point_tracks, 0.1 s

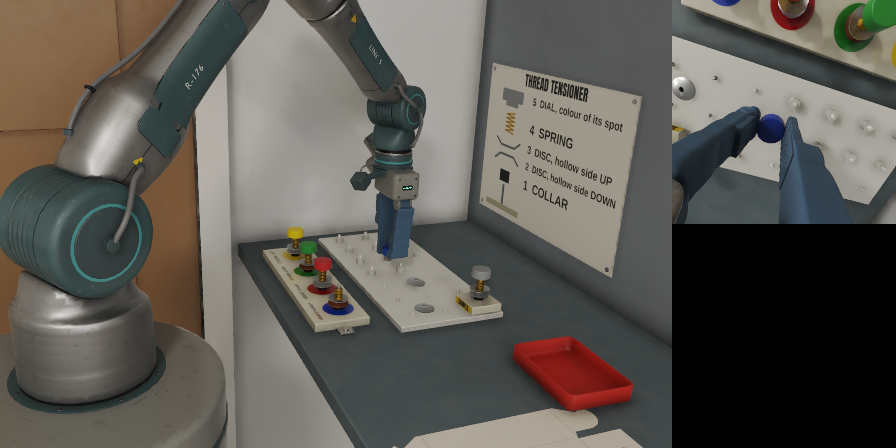R 91 41 1256, -4 95 32, -35 -31 88, 28. Base. Camera 517, 2 -94 -33
0: (390.8, 180.3, 1.218)
1: (392.3, 250.8, 1.235)
2: (380.9, 241.6, 1.277)
base: (0.000, 0.000, 0.000)

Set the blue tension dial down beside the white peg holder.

0: (398.9, 182.6, 1.248)
1: (397.8, 248.7, 1.278)
2: (393.1, 244.9, 1.295)
